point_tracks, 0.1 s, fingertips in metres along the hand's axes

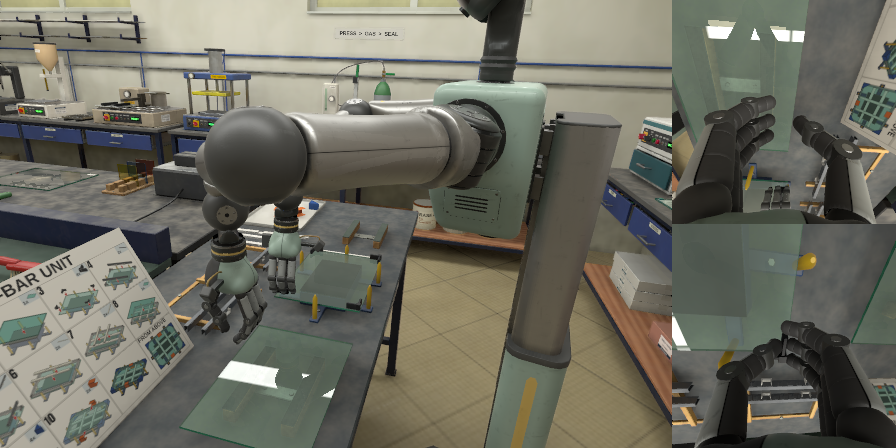R -128 155 1043, -6 96 26, -9 26 -96, 3, tips 0 -11 145, 23 6 146, 0 10 147, -23 8 147. L -191 192 784, -3 94 35, -96 -12 24, 20, tips 0 20 144, 23 -18 146, 0 -18 146, -23 -19 146. Base. Camera 1456, 3 -93 -36
0: (284.8, 239.3, 1.011)
1: (284.5, 283.3, 1.054)
2: (282.5, 287.0, 1.032)
3 thumb: (0.000, -0.011, 0.145)
4 index: (0.023, 0.006, 0.146)
5 middle: (0.000, 0.010, 0.147)
6 ring: (-0.023, 0.008, 0.147)
10: (229.3, 268.0, 0.742)
11: (223.6, 323.6, 0.789)
12: (242.9, 327.4, 0.779)
13 thumb: (0.000, 0.020, 0.144)
14 index: (0.023, -0.018, 0.146)
15 middle: (0.000, -0.018, 0.146)
16 ring: (-0.023, -0.019, 0.146)
base: (0.000, 0.000, 0.000)

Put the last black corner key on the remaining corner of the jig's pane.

0: (284.3, 241.4, 1.011)
1: (284.0, 285.5, 1.053)
2: (282.3, 288.8, 1.034)
3 thumb: (0.000, -0.006, 0.143)
5 middle: (0.000, 0.003, 0.144)
6 ring: (-0.023, 0.006, 0.146)
10: (229.2, 268.1, 0.742)
11: (223.5, 323.8, 0.789)
12: (242.8, 327.6, 0.779)
16 ring: (-0.023, -0.018, 0.146)
